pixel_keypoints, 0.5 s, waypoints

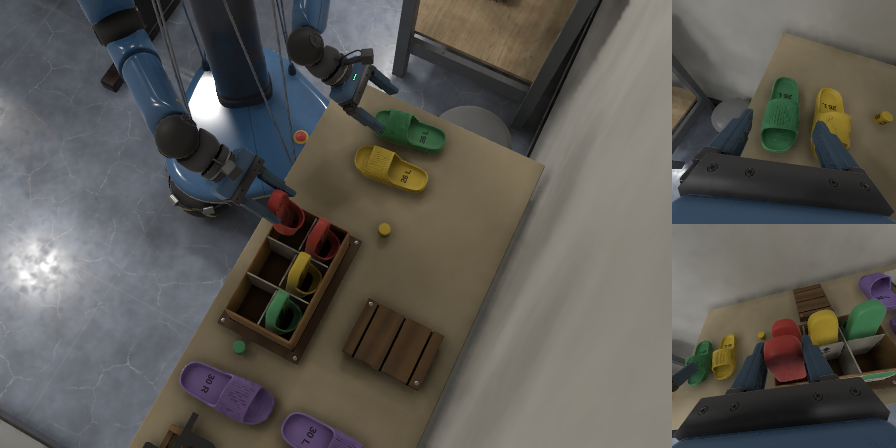R -103 -35 1234, 77 52 39, -46 86 -23, 48. L 103 -250 1437, 74 46 50, -35 89 -30, 84. Base. Camera 1367, 0 -32 -95

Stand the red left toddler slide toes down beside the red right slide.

R396435545454465543438507545 L517295520548371519563312519 B500500500
